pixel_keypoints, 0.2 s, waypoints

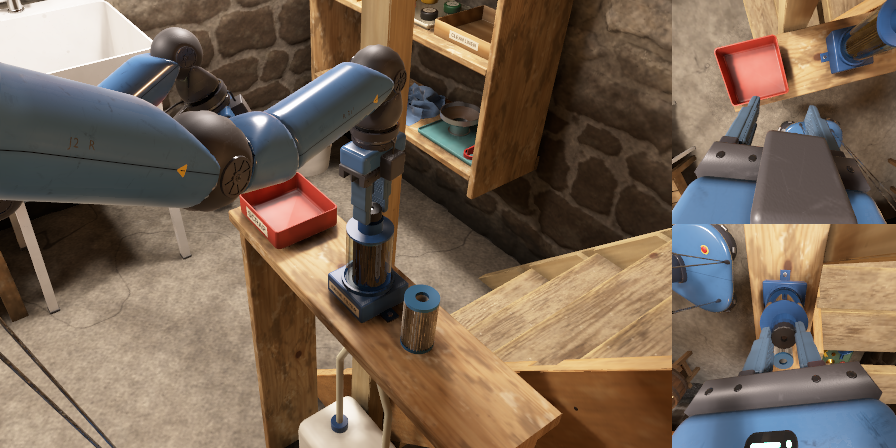R 54 -24 976, 0 78 63, 67 -46 58, 32. L -143 -104 1073, 41 66 63, 19 62 -76, 66. Base. Camera 781, 0 -78 -63

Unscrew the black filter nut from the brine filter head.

R536375500535480508533469493 L378326500 B500500500
